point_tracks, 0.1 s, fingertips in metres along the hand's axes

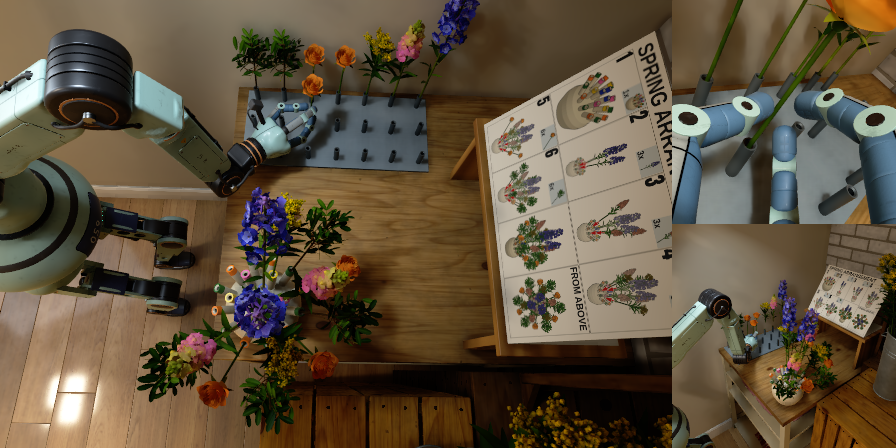R -64 -257 990, 71 -61 34, 69 70 -19, 18, tips 0 -16 146, 15 8 147, -15 9 146. Base. Camera 955, 4 -32 -95
0: (267.5, 140.0, 0.949)
1: (302.0, 106.6, 0.993)
2: (313.0, 117.2, 0.986)
3 thumb: (0.000, -0.016, 0.146)
4 index: (0.015, 0.008, 0.147)
5 middle: (-0.015, 0.009, 0.146)
base: (0.000, 0.000, 0.000)

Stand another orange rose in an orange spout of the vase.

0: (270.3, 138.0, 0.951)
1: (304.6, 104.8, 0.996)
2: (315.5, 115.4, 0.989)
4 index: (0.015, 0.009, 0.147)
